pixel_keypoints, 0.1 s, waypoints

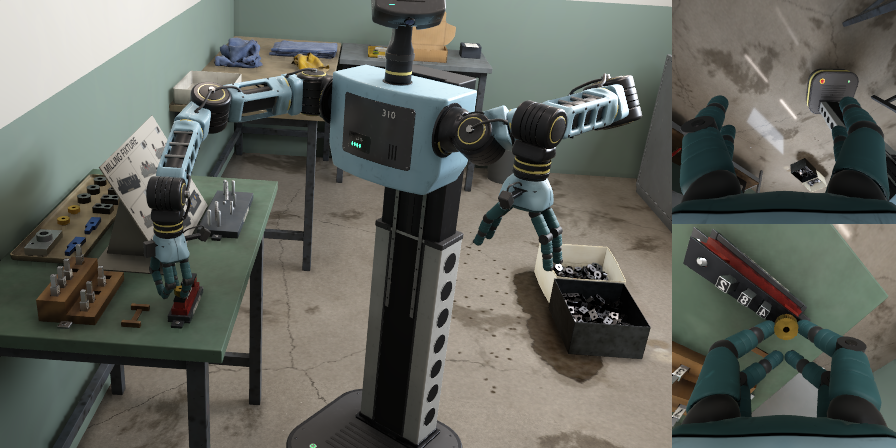R -348 140 1565, -5 91 41, 58 36 -73, 20, tips 18 -16 131, 19 20 131, -19 8 128, -19 -8 128. L 314 40 1279, -5 91 42, -76 -31 57, 112, tips 19 66 131, 19 -66 131, -19 -66 131, -19 66 131. Base. Camera 867, 5 -91 -41

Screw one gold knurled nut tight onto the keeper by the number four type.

R333521500331590502340604499t500496500i500504500m500504500r500496500 L689436500646515500714551500 B500500500
